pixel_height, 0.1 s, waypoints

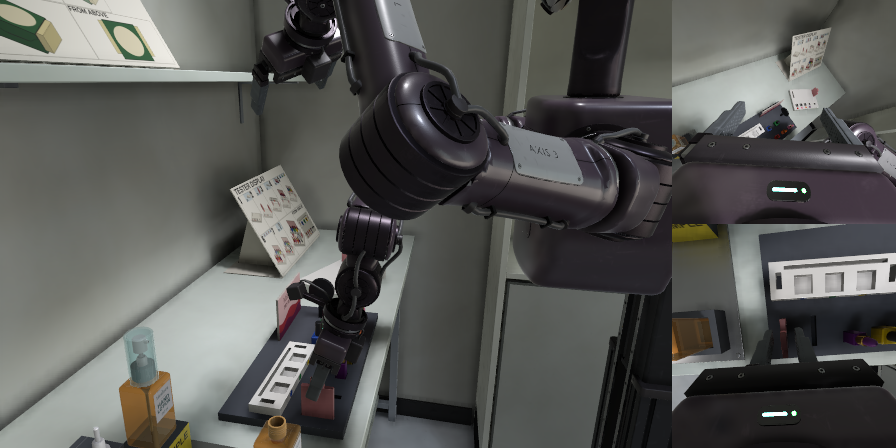R -34 483 675, -33 94 7, 22 0 98, 30. L -72 16 771, -27 62 74, 78 -31 55, 110. Base. Camera 559, 0 29 96, 100 0 0

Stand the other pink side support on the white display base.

R316394056500500501500 L289091544500500500500 B500499500
